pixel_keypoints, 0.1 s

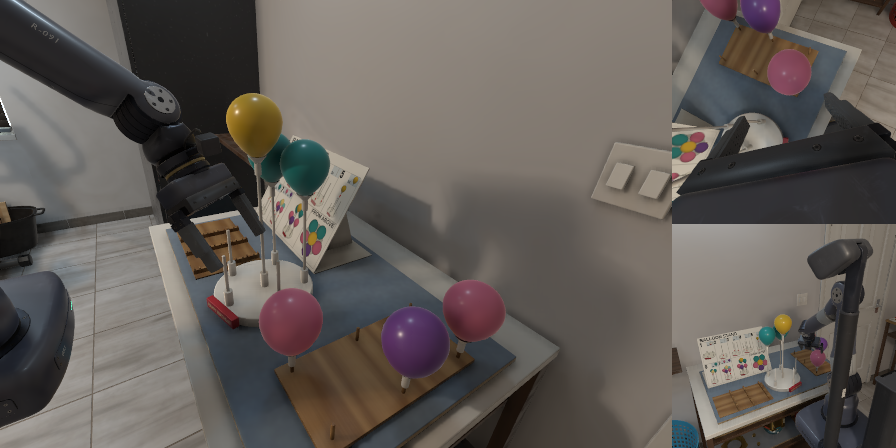R -154 31 501, 50 84 21, -30 40 -87, 110. Base. Camera 1340, 5 -89 -45

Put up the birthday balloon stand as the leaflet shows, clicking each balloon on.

R370458467435530475391596469 B500500500
